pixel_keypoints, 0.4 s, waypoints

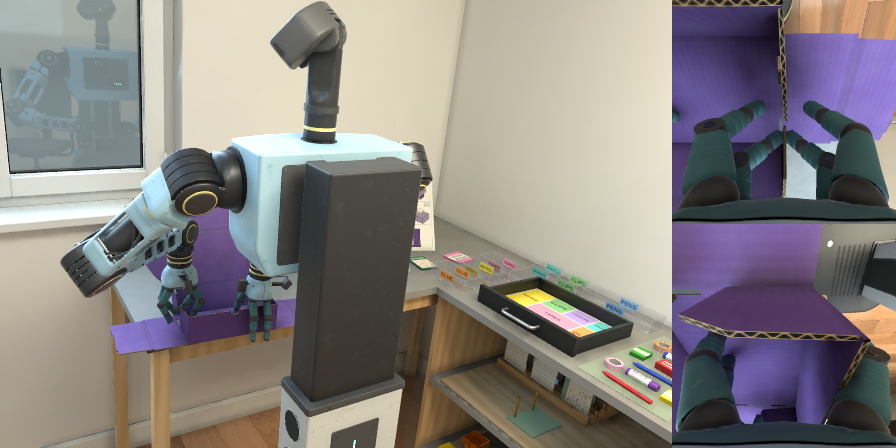R -219 256 1503, -22 94 27, 46 34 -82, 112, tips 18 -67 131, 19 66 130, -19 66 131, -19 -66 131. L -393 223 1467, -10 94 33, -89 7 -46, 39, tips 19 28 131, 19 -27 131, -19 -7 129, -19 8 129. Base. Camera 1542, 9 -94 -32

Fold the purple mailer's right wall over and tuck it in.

R423585502407633498423666503t500508503i500499501r500500500 L354582500340645506365639508t500500500i500500500m500511495r500490496 B500500500
